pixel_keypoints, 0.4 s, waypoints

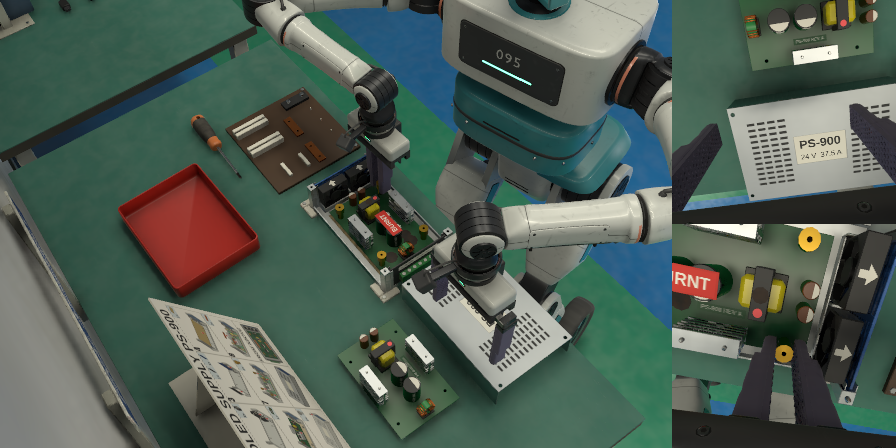R 89 -83 1546, 8 57 81, -61 -62 49, 16. L 209 157 1220, 8 58 81, -56 -65 51, 128. Base. Camera 1267, -8 -58 -81

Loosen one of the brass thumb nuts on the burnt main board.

R541378500548436506538437495
